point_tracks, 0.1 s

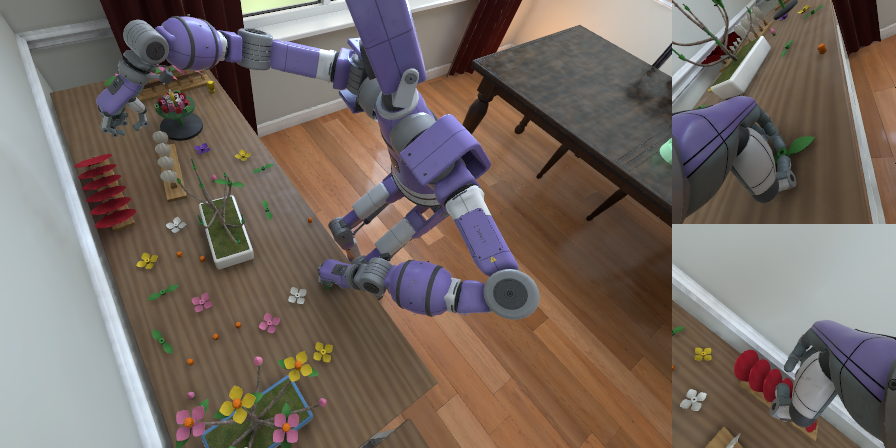R -513 -227 847, -15 58 80, -75 47 -47, 9, tips 17 30 106, 17 65 108, 6 43 74, -10 40 66. L -13 169 1005, -15 53 83, 87 48 -15, 2, tips 17 -34 106, 18 -58 108, 6 -43 69, -10 -41 62. Base. Camera 923, 11 -55 -83
0: (110.9, 88.9, 0.751)
1: (135.3, 130.0, 0.854)
2: (123.2, 134.0, 0.841)
3: (0.017, 0.030, 0.106)
4: (0.017, 0.065, 0.108)
5: (0.006, 0.043, 0.074)
6: (-0.010, 0.040, 0.066)
10: (336.8, 262.6, 0.905)
11: (333.7, 282.0, 1.003)
12: (327.3, 278.3, 1.006)
13: (0.017, -0.034, 0.106)
14: (0.018, -0.058, 0.108)
15: (0.006, -0.043, 0.069)
16: (-0.010, -0.041, 0.062)
base: (0.000, 0.000, 0.000)

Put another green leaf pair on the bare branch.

0: (110.9, 88.8, 0.751)
1: (135.3, 130.0, 0.854)
2: (123.2, 133.9, 0.841)
4: (0.017, 0.064, 0.108)
6: (-0.010, 0.040, 0.065)
10: (334.4, 258.2, 0.883)
11: (331.3, 278.4, 0.982)
12: (324.9, 275.1, 0.984)
13: (0.017, -0.035, 0.105)
14: (0.018, -0.057, 0.107)
15: (0.006, -0.043, 0.070)
